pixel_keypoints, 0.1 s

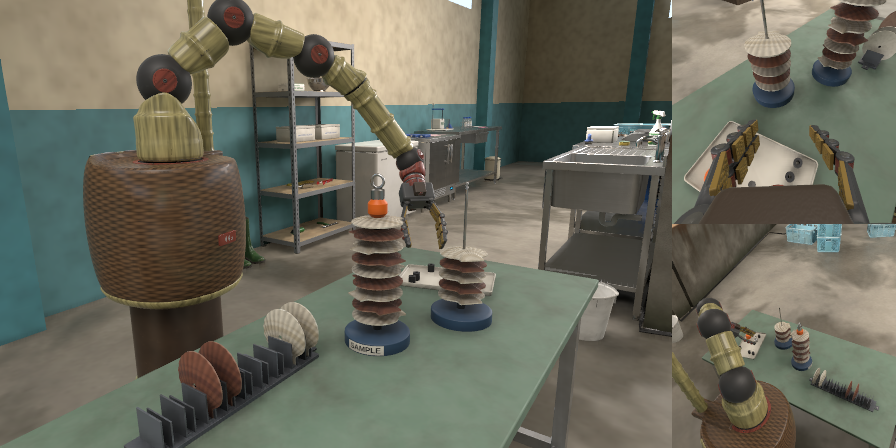R 242 44 1313, 7 85 -52, -100 3 -9, 81. Base. Camera 490, -2 -97 -24

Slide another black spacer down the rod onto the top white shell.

R579477537593530534571531542
